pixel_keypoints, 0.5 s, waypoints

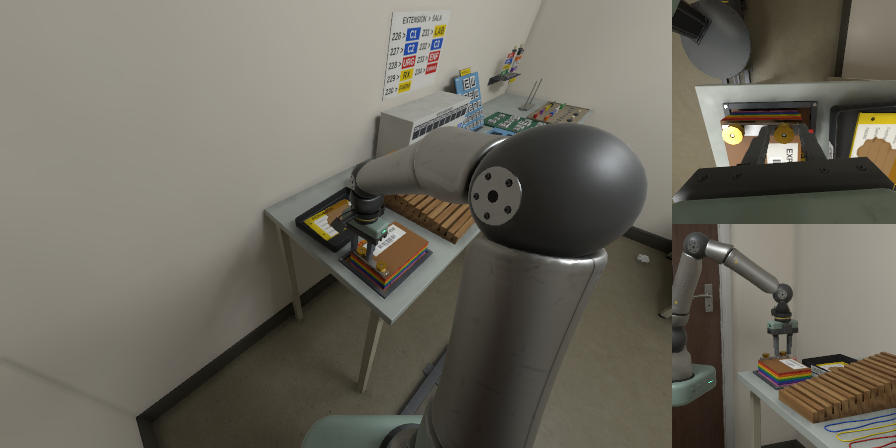R 70 71 685, 0 74 67, -73 -46 51, 41. Base. Head 0 42. Camera 588, 0 -74 -67

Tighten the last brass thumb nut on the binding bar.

R528488501535539521513537483 B500500500
